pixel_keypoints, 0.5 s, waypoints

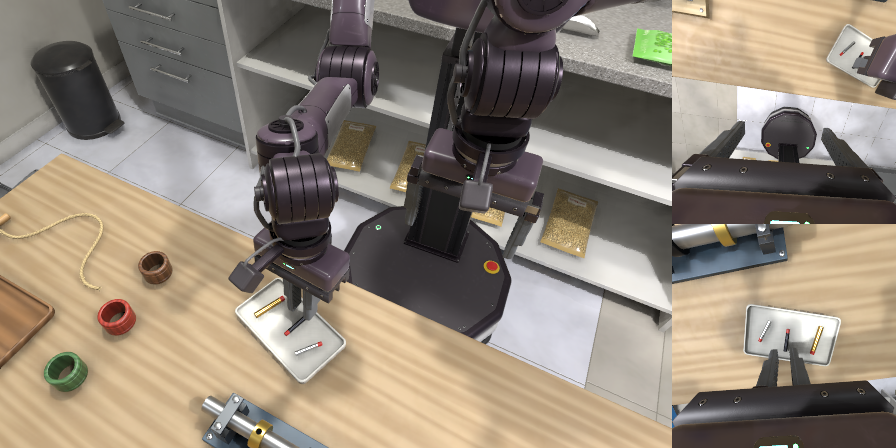R -46 110 638, -4 70 71, -84 -41 36, 16. L 148 7 563, 0 64 77, -91 -32 27, 110. Camera 610, 0 -64 -77

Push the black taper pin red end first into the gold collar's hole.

R462557528477644532458616539 L646394500
